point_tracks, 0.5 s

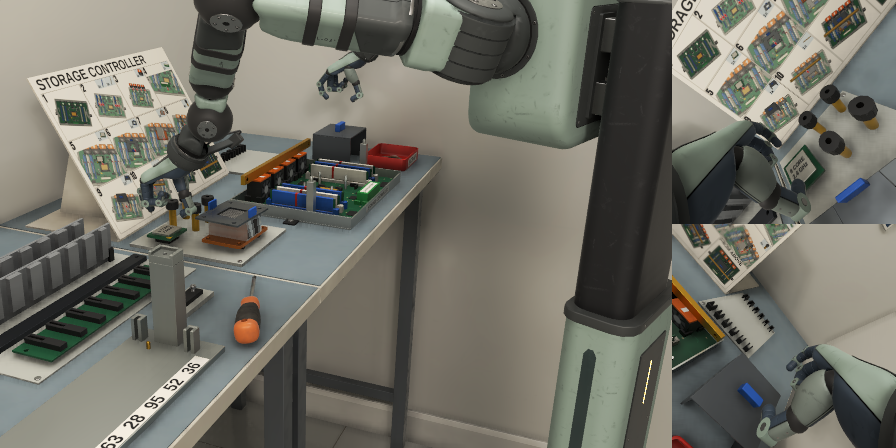R 8 -284 1721, -2 93 36, -94 -14 32, 34, tips 13 7 93, 13 72 94, 5 36 62, -8 34 55. L -283 -15 1253, -2 93 36, 93 14 -33, 33, tips 13 -8 92, 13 -71 93, 5 -36 63, -8 -34 55. Base. Camera 481, 2 -93 -36
0: (339.7, 46.5, 1.678)
1: (349.8, 100.6, 1.712)
2: (327.6, 98.5, 1.730)
3: (0.013, 0.007, 0.093)
4: (0.013, 0.072, 0.094)
5: (0.005, 0.036, 0.062)
6: (-0.008, 0.034, 0.055)
10: (161.7, 144.6, 1.209)
11: (180.0, 216.3, 1.244)
12: (153.0, 211.8, 1.261)
13: (0.013, -0.008, 0.092)
14: (0.013, -0.071, 0.093)
15: (0.005, -0.036, 0.063)
16: (-0.008, -0.034, 0.055)
base: (0.000, 0.000, 0.000)

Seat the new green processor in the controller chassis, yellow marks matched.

0: (339.5, 46.6, 1.678)
1: (349.6, 100.6, 1.712)
2: (327.5, 98.5, 1.730)
10: (163.1, 163.4, 1.220)
11: (180.6, 234.0, 1.255)
12: (154.0, 229.3, 1.272)
16: (-0.008, -0.034, 0.056)
